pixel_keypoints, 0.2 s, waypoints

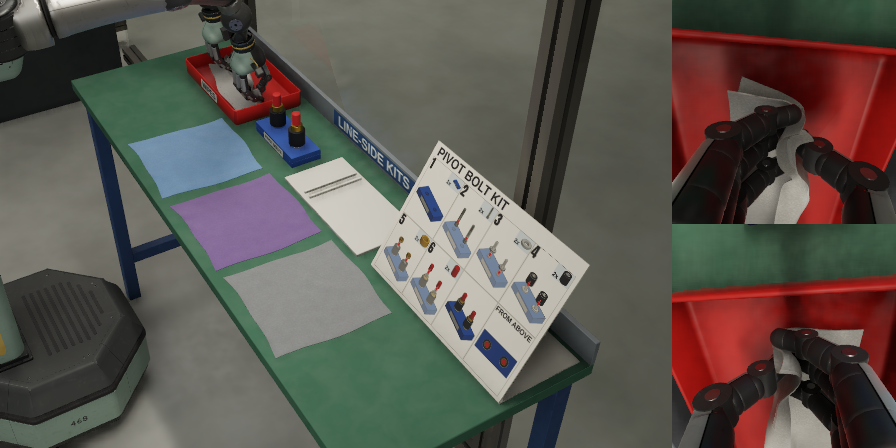R -208 -342 2257, 15 69 71, -85 45 -27, 0, tips 0 -4 142, 23 -1 143, 0 12 149, -23 2 144. L -299 -445 2381, 14 70 70, 85 -45 28, 0, tips 0 14 143, 23 4 143, 0 -3 147, -23 5 144. Base. Camera 1224, 0 -77 -64

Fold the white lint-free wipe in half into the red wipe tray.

R411247500424302500417307500t500506496i500502501m500488495r500502500 L382204500395257500389262500t500491496i500497500m500508496r500498500 B500500500
